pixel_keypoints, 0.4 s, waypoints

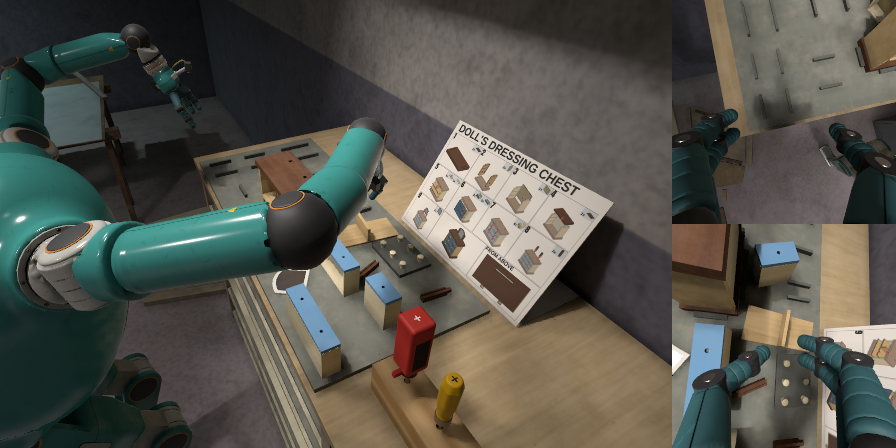R 58 -61 954, 2 38 92, 80 -57 22, 30, tips 0 -24 146, 12 23 147, -12 23 147. L -419 -320 1224, 42 67 61, 20 58 -79, 101, tips 0 60 146, 12 -58 147, -12 -58 147. Base. Camera 689, 0 -80 -60

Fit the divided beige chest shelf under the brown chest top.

R539454610521500587539494589t500500500i500500500m500500500 L330282500356349497358324503t500500500i500500500m500500500 B500500500
